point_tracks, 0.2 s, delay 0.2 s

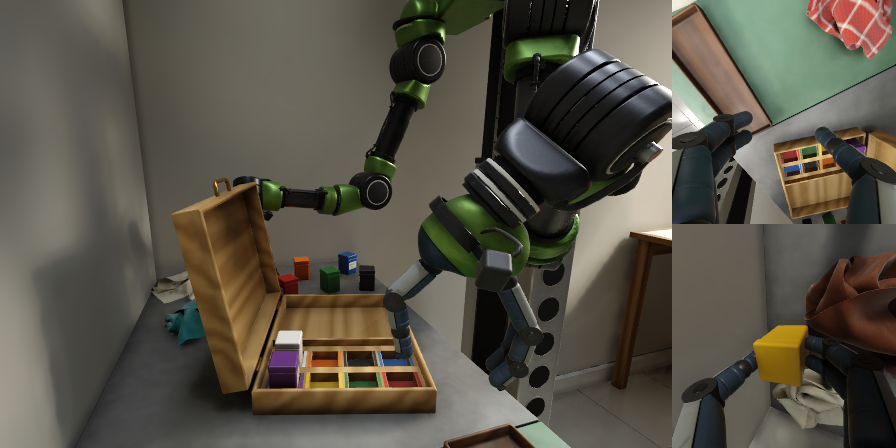R -281 72 1056, -15 83 54, 38 55 -74, 43, tips 0 -30 145, 12 30 147, -12 30 147. L 109 125 338, -9 97 24, -96 -14 23, 69, tips 0 43 145, 12 -42 146, -12 -43 146. Base. Camera 399, 0 -98 -22
0: (241.3, 213.4, 0.992)
1: (239.1, 241.0, 1.079)
2: (242.8, 253.6, 1.033)
3: (0.000, -0.030, 0.145)
4: (0.012, 0.030, 0.147)
5: (-0.012, 0.030, 0.147)
10: (472.0, 233.3, 0.309)
11: (402.7, 343.4, 0.348)
12: (499.0, 364.6, 0.328)
13: (0.000, 0.043, 0.145)
14: (0.012, -0.042, 0.146)
15: (-0.012, -0.043, 0.146)
base: (0.000, 0.000, 0.000)

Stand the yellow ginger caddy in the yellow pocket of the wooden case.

0: (269.7, 199.3, 0.941)
1: (262.6, 231.4, 1.019)
2: (268.6, 240.9, 0.986)
3: (0.000, -0.020, 0.143)
4: (0.012, 0.021, 0.145)
5: (-0.012, 0.021, 0.145)
10: (472.2, 233.3, 0.309)
11: (402.6, 343.3, 0.348)
12: (499.5, 364.7, 0.328)
13: (0.000, 0.044, 0.145)
